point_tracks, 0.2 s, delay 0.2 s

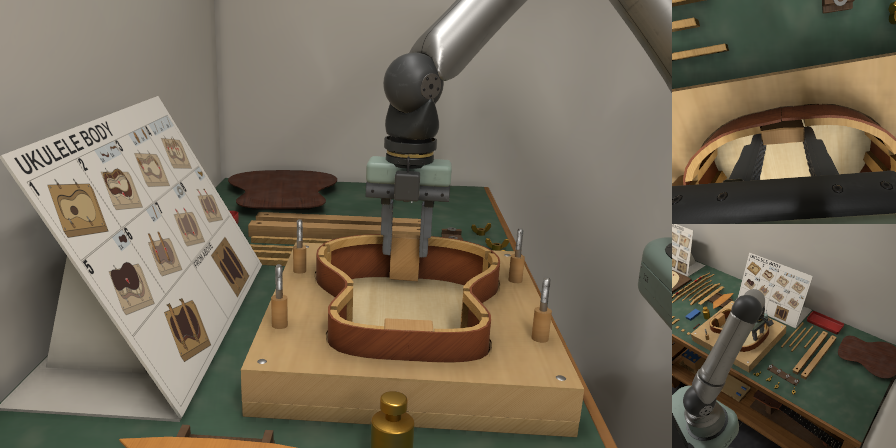R 97 31 952, -2 95 31, 99 6 -14, 39. Base. Camera 398, 1 -95 -31
0: (408.6, 160.6, 0.915)
1: (383.3, 243.5, 0.956)
2: (425.7, 246.4, 0.948)
base: (0.000, 0.000, 0.000)

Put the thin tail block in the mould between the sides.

0: (409.2, 162.7, 0.918)
1: (388.0, 245.9, 0.958)
2: (423.4, 247.3, 0.954)
